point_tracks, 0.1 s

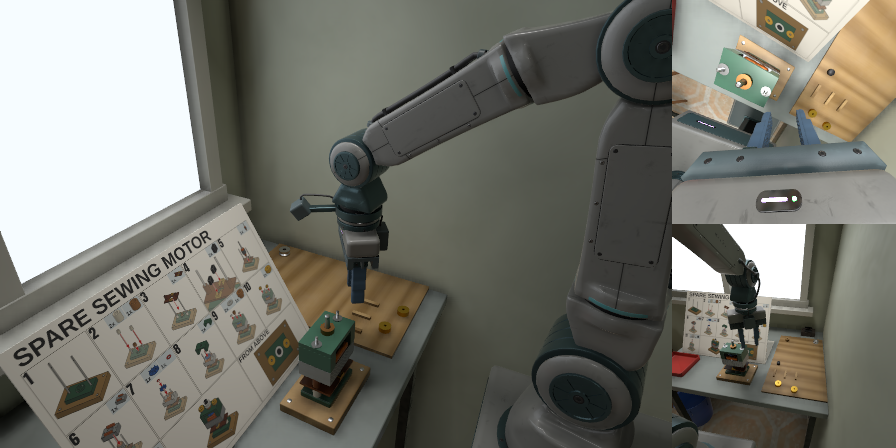R 32 103 741, -1 88 48, -11 -48 87, 35. Base. Camera 626, 1 -87 -48
0: (357.2, 221.8, 0.683)
1: (357.2, 296.8, 0.718)
2: (352.2, 276.6, 0.765)
base: (0.000, 0.000, 0.000)

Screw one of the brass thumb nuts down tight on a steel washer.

0: (371.7, 233.3, 0.733)
1: (376.4, 301.8, 0.770)
2: (360.5, 284.4, 0.813)
